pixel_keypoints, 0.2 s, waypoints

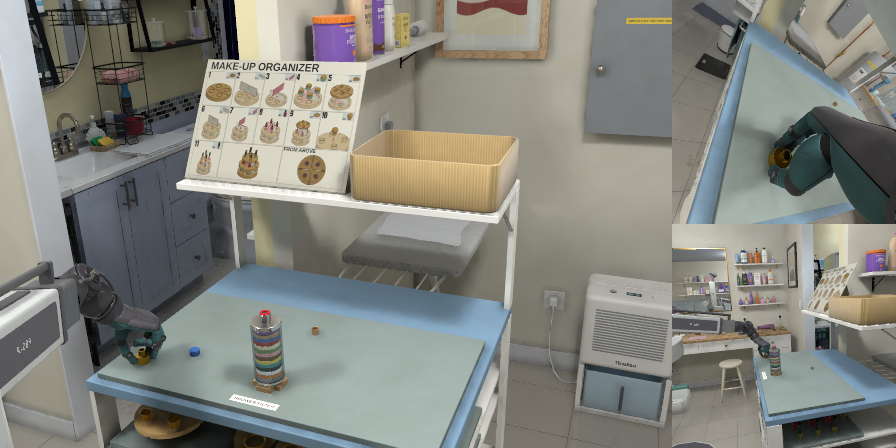R -406 275 1424, 4 94 35, 78 -25 58, 23, tips 15 26 122, 24 64 123, 6 65 123, -8 30 72, -16 31 63. Base. Camera 775, -4 -94 -35

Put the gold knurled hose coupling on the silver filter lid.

R300612498301692502313684496t501512497i499495499m500494498r500499496l500499496
